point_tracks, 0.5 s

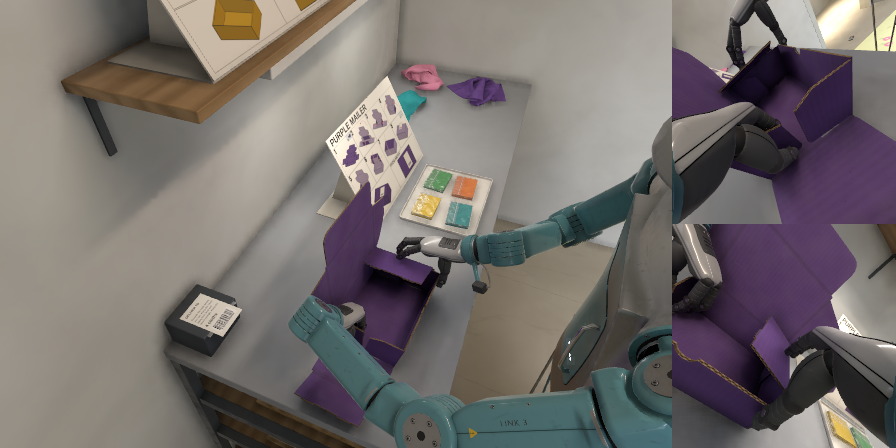R 198 106 1049, -28 56 78, -80 -58 13, 96, tips 16 -12 122, 17 101 125, 4 107 125. L 37 260 990, 8 74 66, -50 61 -62, 0, tips 21 -42 122, 24 -54 124, 5 -51 123. Base. Camera 1667, -2 -73 -68
0: (442.1, 240.9, 0.955)
1: (438.7, 282.2, 1.042)
2: (398.3, 253.3, 1.056)
3: (0.016, -0.012, 0.122)
4: (0.017, 0.101, 0.125)
5: (0.004, 0.107, 0.125)
10: (348.5, 305.9, 0.910)
11: (349.5, 342.5, 0.984)
12: (353.7, 335.7, 0.996)
13: (0.021, -0.042, 0.122)
14: (0.024, -0.054, 0.124)
15: (0.005, -0.051, 0.123)
base: (0.000, 0.000, 0.000)

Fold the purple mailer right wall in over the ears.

0: (429.1, 242.7, 0.965)
1: (435.4, 282.9, 1.044)
2: (393.9, 267.6, 1.059)
3: (0.016, -0.007, 0.123)
4: (0.026, 0.093, 0.127)
10: (349.4, 311.1, 0.920)
11: (350.6, 347.7, 0.992)
12: (354.8, 340.9, 1.004)
13: (0.019, -0.065, 0.111)
14: (0.020, -0.038, 0.117)
15: (0.005, -0.048, 0.121)
